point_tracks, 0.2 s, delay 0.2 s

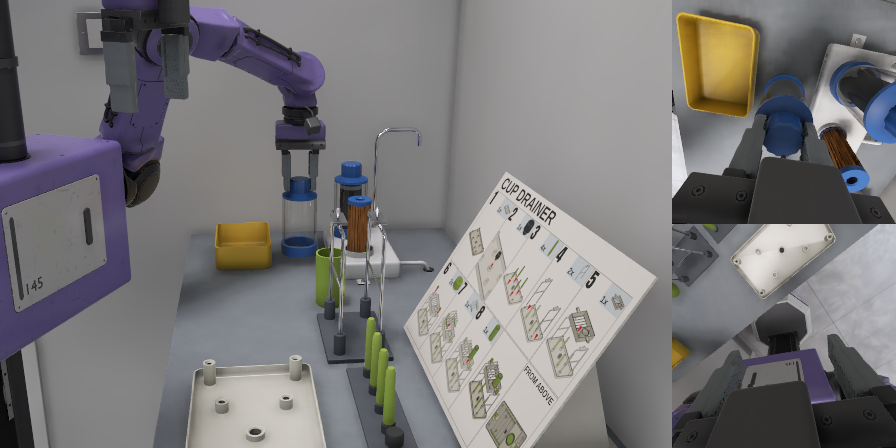R -209 -147 808, -2 95 32, -33 30 -90, 94. L -72 -80 1410, -2 95 32, 99 -2 13, 41. Base. Camera 1296, 2 -95 -32
0: (143.4, -18.5, 0.769)
1: (177.2, 86.9, 0.859)
2: (120.7, 100.4, 0.757)
10: (299.1, 122.3, 1.372)
11: (314.0, 182.2, 1.414)
12: (283.5, 182.7, 1.407)
base: (0.000, 0.000, 0.000)

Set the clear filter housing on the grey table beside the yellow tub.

0: (142.9, -18.6, 0.769)
1: (176.9, 86.9, 0.859)
2: (120.2, 100.3, 0.757)
10: (298.7, 130.9, 1.378)
11: (311.3, 190.3, 1.419)
12: (285.8, 190.8, 1.413)
